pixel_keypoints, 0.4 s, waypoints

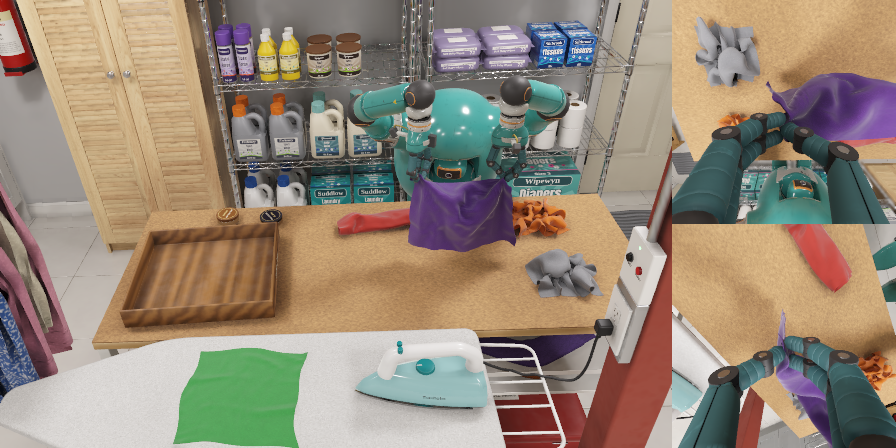R 217 -125 1569, 5 80 59, 49 -53 69, 0, tips 0 -7 143, 12 9 145, -12 9 145. L 445 -130 1551, 6 81 58, -100 0 9, 0, tips 0 5 142, 12 -6 144, -12 -8 145. Base. Camera 1102, -5 -81 -58

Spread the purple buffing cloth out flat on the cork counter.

R581369500t500516492i500486494m500486494 L672364500661425500672425500t500485492i500513494m500514494 B500500500
